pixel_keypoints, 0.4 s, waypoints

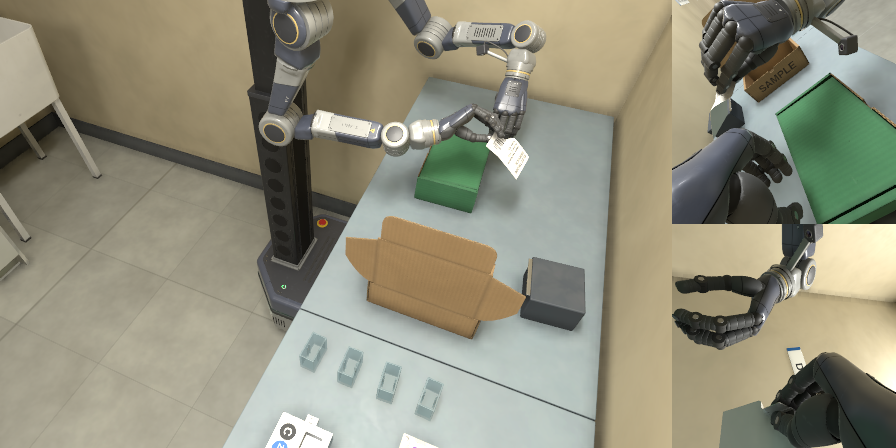R 377 -206 1096, 88 46 -13, 46 -89 -8, 0, tips 15 42 124, 21 52 125, 4 49 125, -12 45 121, -27 49 109. L 425 -252 1256, 0 66 75, 35 -70 62, 30, tips 15 -24 124, 21 -70 126, 4 -70 126, -13 -70 121, -27 -72 109. Base. Camera 1783, 0 -67 -74

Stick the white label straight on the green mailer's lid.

R596325550637362564640351566t501504499i499494498m500497499r500500500l500501500 L668299501658348502654367498t500501501i500500500m500500500r500500500l499500500 B500500500
